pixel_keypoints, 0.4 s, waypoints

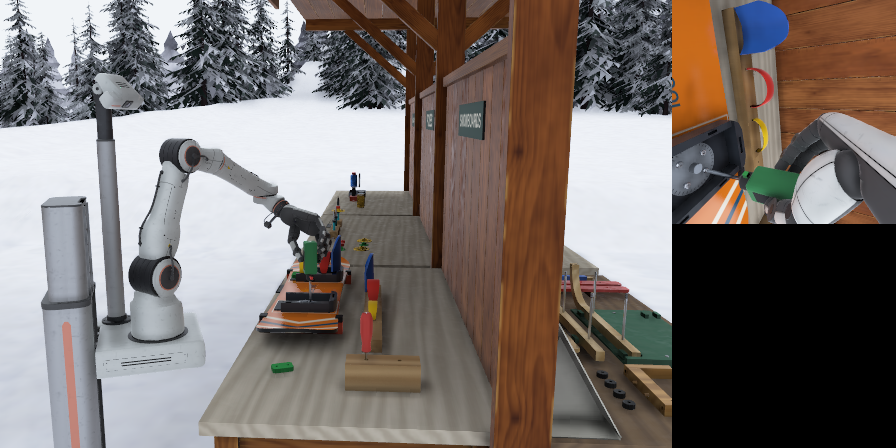R -87 110 2032, 14 80 -59, 97 0 23, 36, tips 22 37 176, 30 94 178, 6 94 178, -18 93 173, -39 92 155. Base. Camera 677, 0 -99 -17

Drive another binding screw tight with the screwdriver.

R467500499467543499478542499t502531491i500484496m501492497r500496499l500499500 B500500500
